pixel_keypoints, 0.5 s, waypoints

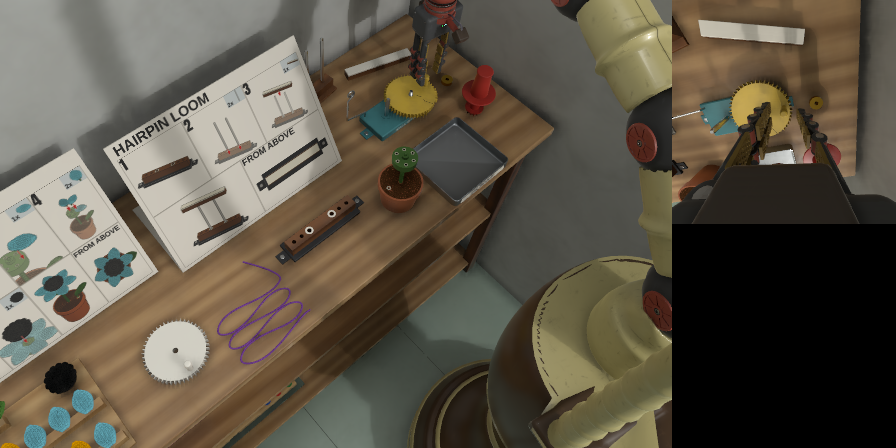R 208 -351 1408, 0 49 87, 86 -45 26, 41. Base. Camera 1145, 1 -49 -87

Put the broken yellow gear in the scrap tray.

R596222519579287519598274517 B500500500
